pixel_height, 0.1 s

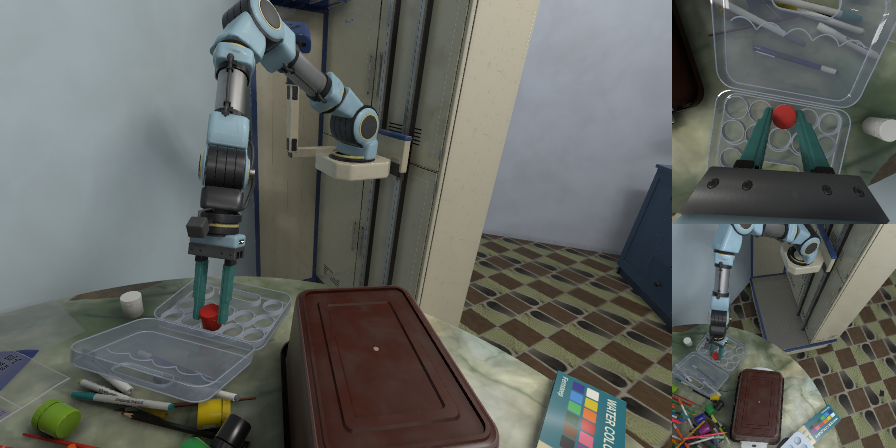R -187 379 480, -6 94 -33, -98 1 18, 33. Camera 415, 3 39 92, 100 -6 0

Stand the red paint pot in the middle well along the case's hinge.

R210313034498500500490
